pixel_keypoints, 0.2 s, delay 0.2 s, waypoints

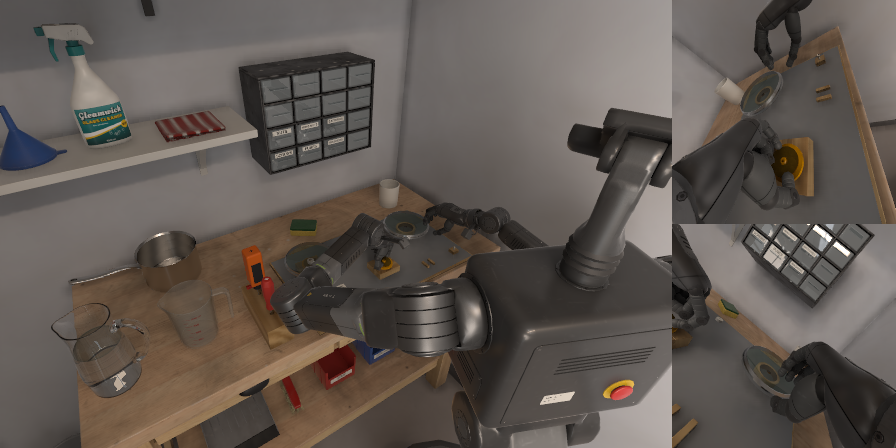R 326 10 1274, -36 49 80, -61 -77 20, 30, tips 15 24 124, 21 69 125, 4 69 125, -12 70 122, -27 72 109. L 152 123 1194, 2 82 58, -48 51 -71, 23, tips 16 -20 107, 17 -73 107, 6 -43 69, -10 -41 61, -21 -40 55. Base. Camera 836, -1 -81 -58

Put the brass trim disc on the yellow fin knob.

R615476500598509501590497499t500500500i500500499m500499500r500500500l500500500 L549512502544564499550550504t500502500i500498500m500500500r500500501l500500500 B500499500
